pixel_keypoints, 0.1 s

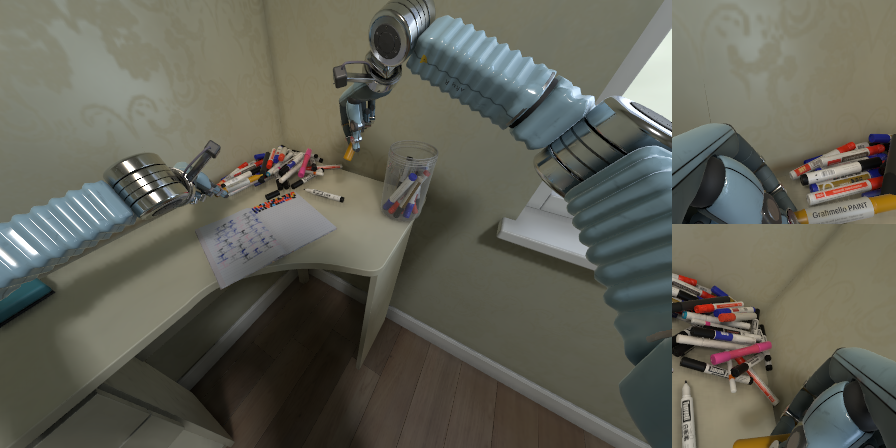R 41 -193 540, 12 82 57, -34 -50 79, 0, tips 19 68 128, 17 99 127, 7 67 67, -10 65 57, -22 63 50. L -282 -78 550, 41 32 85, 72 45 -52, 0, tips 18 -75 127, 17 -101 128, 7 -68 79, -10 -64 57, -22 -63 50. Camera 384, 0 -75 -66

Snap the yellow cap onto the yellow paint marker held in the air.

R515271497514365486511362486t501508497i501491498m500502499r500500500l500500500 L333402462390443465387439467t499490496i502513497m500501496r499500500l500500500
